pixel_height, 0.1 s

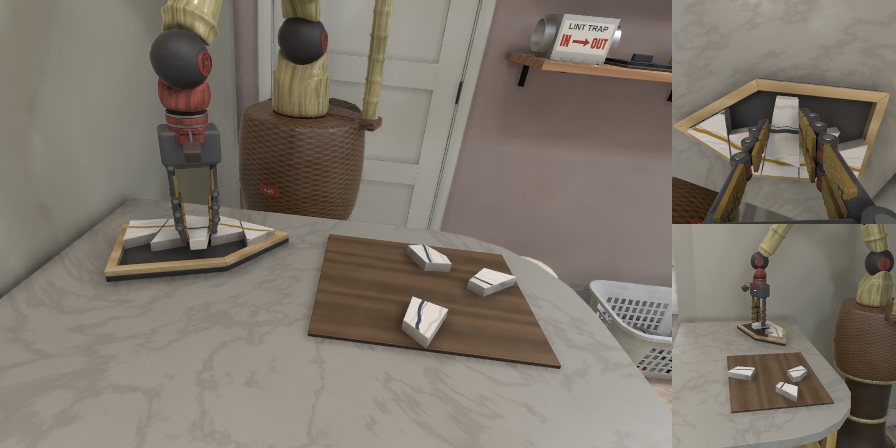R -222 355 614, 0 100 2, -91 0 -41, 38. Base. Camera 432, 4 48 88, 100 -9 0

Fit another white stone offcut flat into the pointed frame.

R197224073499500500494 B500500500
